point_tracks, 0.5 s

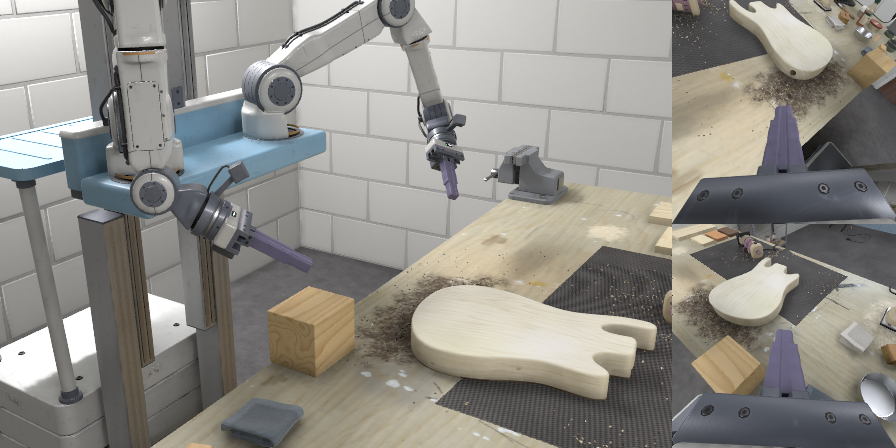R -50 59 1143, 86 45 23, 4 39 -92, 0. L 261 -69 1690, 7 81 -59, -89 -22 -41, 0. Camera 1531, -2 -94 -34
0: (231.2, 226.5, 1.115)
1: (302.1, 259.2, 1.152)
2: (302.2, 265.1, 1.134)
10: (443.5, 151.9, 1.760)
11: (447.9, 191.2, 1.686)
12: (455.3, 193.3, 1.694)

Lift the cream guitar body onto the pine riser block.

0: (312.2, 257.1, 1.123)
1: (370.7, 296.1, 1.174)
2: (371.2, 304.2, 1.157)
10: (493.4, 178.6, 1.665)
11: (496.4, 226.3, 1.606)
12: (504.1, 228.3, 1.616)
